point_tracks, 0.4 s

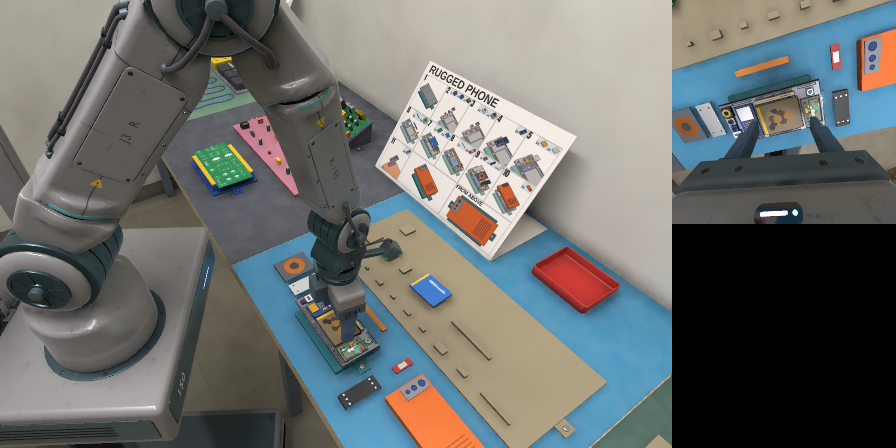R 3 161 783, -1 73 68, 38 63 -68, 72. Base. Camera 1523, 0 -74 -68
0: (337.4, 270.1, 0.702)
1: (327.0, 296.1, 0.815)
2: (347.4, 337.1, 0.752)
base: (0.000, 0.000, 0.000)

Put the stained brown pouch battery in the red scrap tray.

0: (328.7, 275.6, 0.708)
1: (315.7, 302.4, 0.818)
2: (343.2, 340.0, 0.761)
